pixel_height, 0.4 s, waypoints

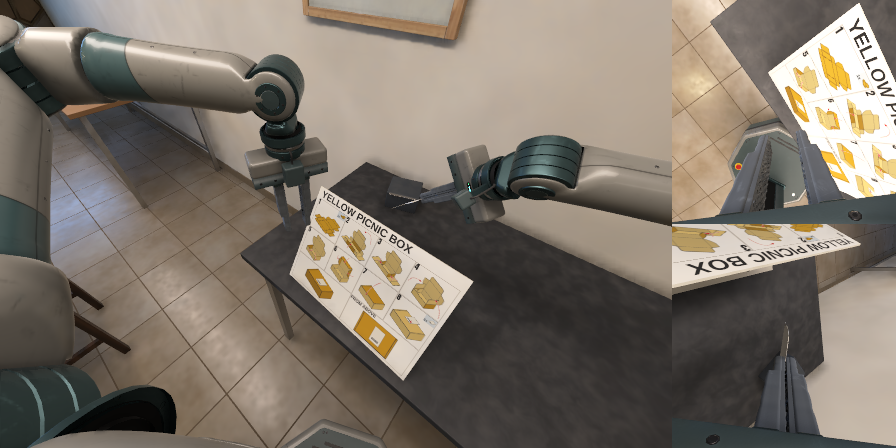R 213 397 463, -27 74 62, -30 -68 67, 0. L -80 394 383, 1 100 -1, 92 0 40, 30. Base. Head 15 46. Camera 706, 0 72 69, 100 0 0

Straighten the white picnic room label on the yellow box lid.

R429197310500500501501 L298220314501500501500 B456424396 E499500
